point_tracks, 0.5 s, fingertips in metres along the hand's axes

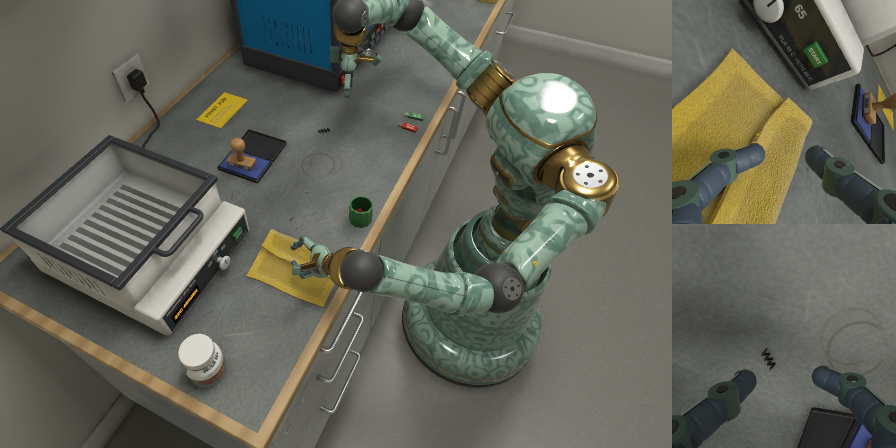R 28 -299 1024, 0 61 80, -13 79 -60, 26, tips 0 -19 96, 0 18 96. L -76 59 849, -67 -9 73, -1 -99 -12, 19, tips 0 16 96, 0 -14 96. Camera 1629, -1 -61 -79
0: (348.8, 38.6, 0.929)
1: (348.9, 82.3, 1.038)
2: (346.5, 95.0, 1.010)
3 thumb: (0.000, -0.019, 0.096)
4 index: (0.000, 0.018, 0.096)
10: (337.8, 264.9, 0.761)
11: (293.4, 244.5, 0.846)
12: (293.9, 265.2, 0.851)
13 thumb: (0.000, 0.016, 0.096)
14 index: (0.000, -0.014, 0.096)

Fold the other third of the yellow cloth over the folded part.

0: (348.8, 38.6, 0.929)
1: (348.9, 82.2, 1.038)
2: (346.5, 94.9, 1.011)
3 thumb: (0.000, -0.018, 0.096)
4 index: (0.000, 0.019, 0.096)
10: (328.1, 266.7, 0.769)
11: (289.5, 252.3, 0.865)
12: (285.2, 276.1, 0.857)
13 thumb: (0.000, 0.018, 0.096)
14 index: (0.000, -0.018, 0.096)
